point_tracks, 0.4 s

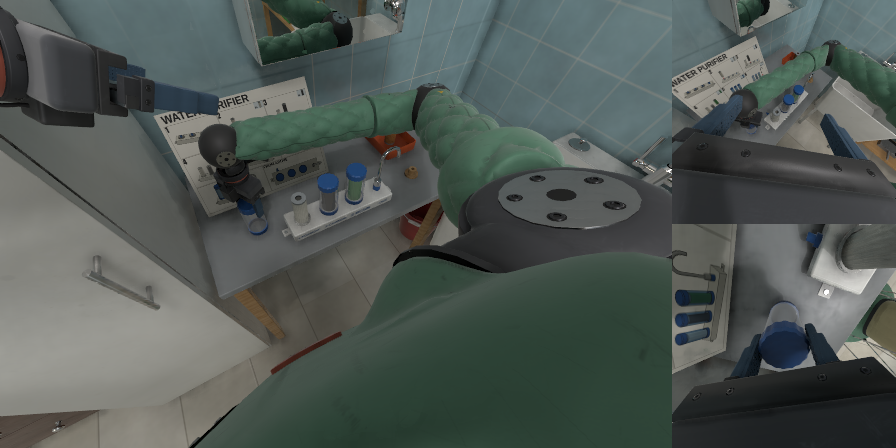R -235 -45 705, 0 55 84, 86 43 -28, 57. L -191 -154 293, 40 -26 88, 87 41 -27, 110. Camera 664, 0 -55 -84
0: (235.1, 175.8, 0.605)
1: (238.5, 200.9, 0.716)
2: (260.2, 212.4, 0.694)
10: (5.7, 54.0, 0.187)
11: (208.7, 104.0, 0.275)
12: (129.1, 72.7, 0.310)

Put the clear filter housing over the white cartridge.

0: (229.6, 160.4, 0.564)
1: (233.7, 192.4, 0.670)
2: (257.1, 198.6, 0.659)
10: (6.0, 54.2, 0.187)
11: (208.8, 104.1, 0.275)
12: (129.1, 72.7, 0.310)
